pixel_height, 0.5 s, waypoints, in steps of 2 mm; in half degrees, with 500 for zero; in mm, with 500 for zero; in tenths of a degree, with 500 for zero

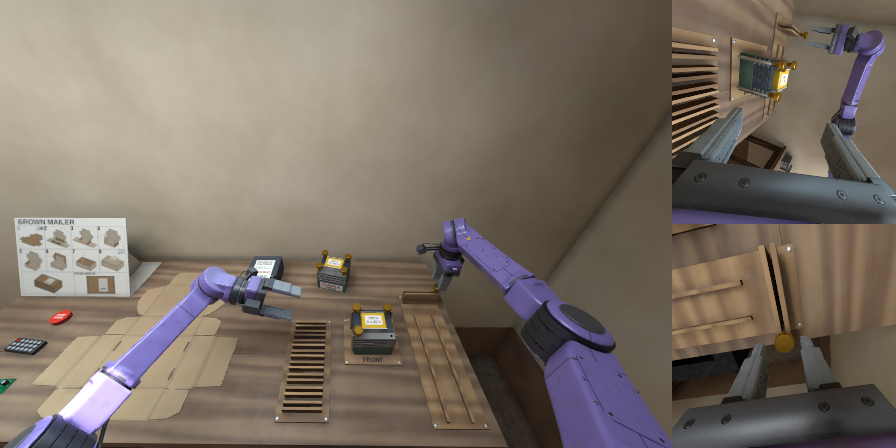R 358 607 551, 0 100 0, 0 0 100, 40. L -121 528 400, 94 34 -1, 34 -94 0, 94. Base. Camera 1565, 0 56 83, 100 0 0

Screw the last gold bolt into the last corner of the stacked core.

R437285468501500500500 L291303519500500500501 B500500500
